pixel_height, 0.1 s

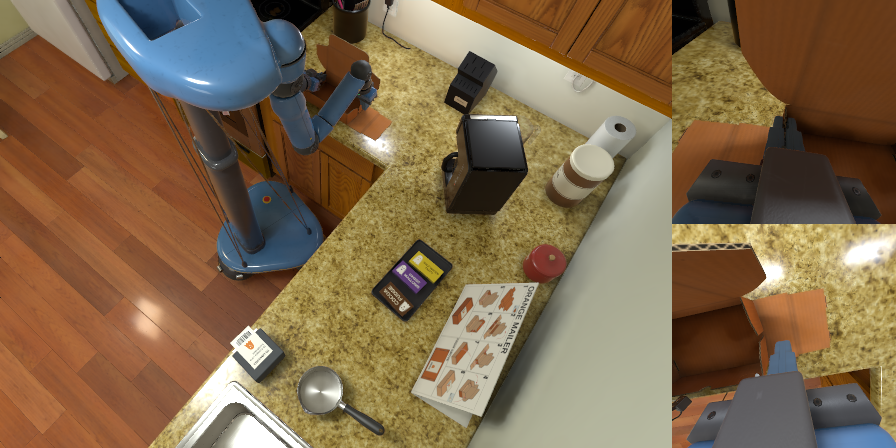R 144 1353 1203, 15 98 15, 78 -2 -62, 0. L -35 1405 1411, 55 46 70, 79 0 -61, 6. Base. Camera 1458, 2 90 44, 100 -2 0

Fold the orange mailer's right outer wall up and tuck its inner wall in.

R373111096497500498500 L321078039501500499494 B500500500
